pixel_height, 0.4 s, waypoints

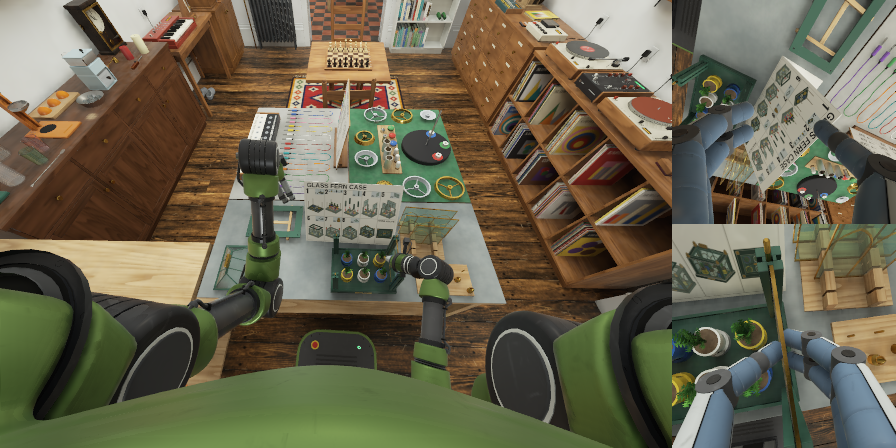R 239 813 327, 12 86 50, 99 -8 -11, 0, tips 0 -8 145, 12 6 147, -12 6 146. L -162 558 459, 13 98 12, -38 -6 92, 55, tips 0 36 145, 12 -36 147, -12 -36 146. Base. Camera 986, 0 86 51, 100 0 0

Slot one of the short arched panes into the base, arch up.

R397257168t500505498i500495498m500495498 L284188427500500500501t500500500i500500500m500500500 B500500500
